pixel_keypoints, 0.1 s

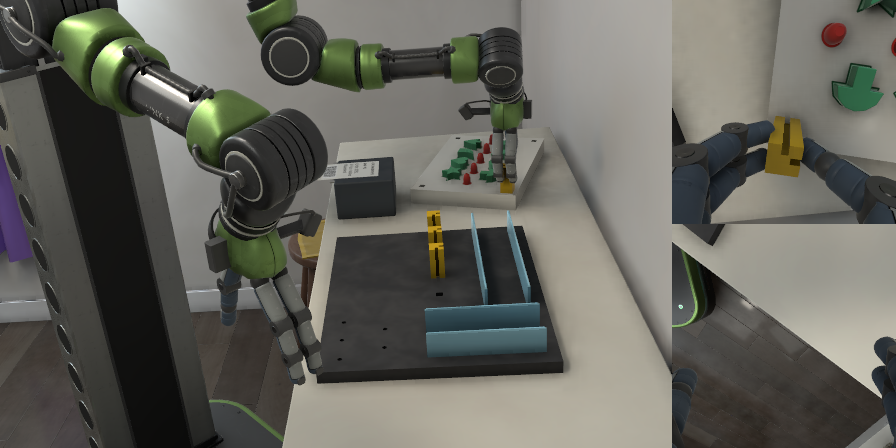R -77 123 894, 10 90 43, 63 27 -73, 126, tips 0 -75 146, 12 74 147, -12 74 147. L 313 -96 1509, 9 92 38, 34 -39 86, 15, tips 0 17 145, 12 -15 146, -12 -16 146. Base. Camera 656, -11 -90 -42

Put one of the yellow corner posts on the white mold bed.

R412521500 L669326500670419496668424504t500501500i500501500m500501500 B500500500
